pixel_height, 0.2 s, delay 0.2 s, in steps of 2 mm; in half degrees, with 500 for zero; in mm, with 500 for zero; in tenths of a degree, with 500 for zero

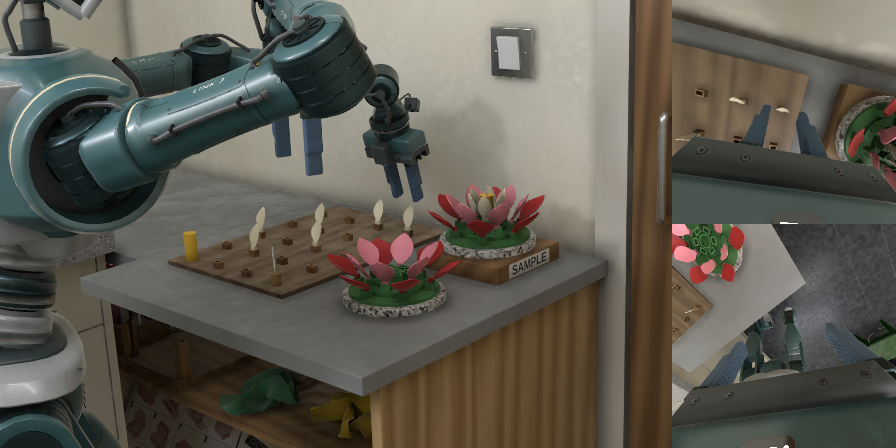R -69 324 1418, 0 100 0, 36 0 -93, 110. L 97 520 1940, 19 96 19, 70 1 -71, 37. Base. Camera 1472, -2 28 96, 100 6 0

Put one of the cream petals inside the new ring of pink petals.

R297155574 L407210458 B500500500
